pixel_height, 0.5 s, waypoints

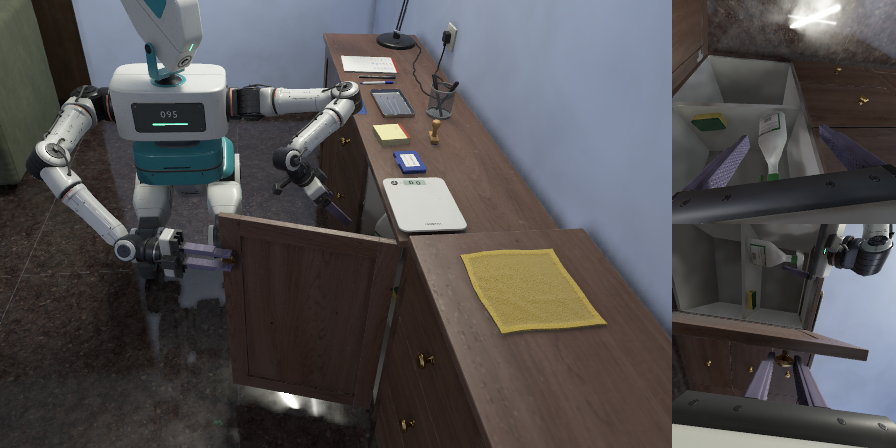R -214 932 991, 99 0 -11, 0 -100 0, 33. L 69 963 1281, 58 78 24, -39 0 92, 128. Camera 1156, 4 62 78, 100 -7 0

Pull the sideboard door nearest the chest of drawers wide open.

R220289224500513500467 L336207194500500500500
